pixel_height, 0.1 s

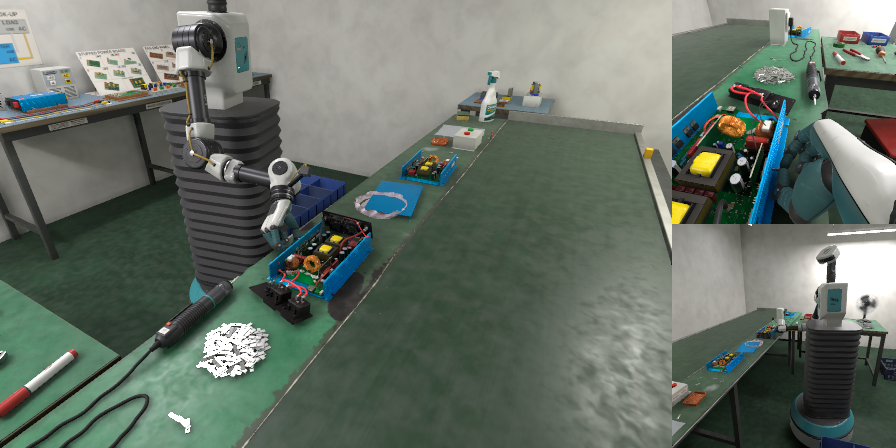R -111 544 846, 44 82 -36, -60 -3 -80, 0, tips 18 39 106, 19 53 108, 7 44 69, -10 41 61, -21 40 55. Base. Camera 556, 0 48 88, 100 0 0

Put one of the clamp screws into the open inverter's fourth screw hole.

R292250012t501503498i500497498m500500500r500500500l500500500 B500500500
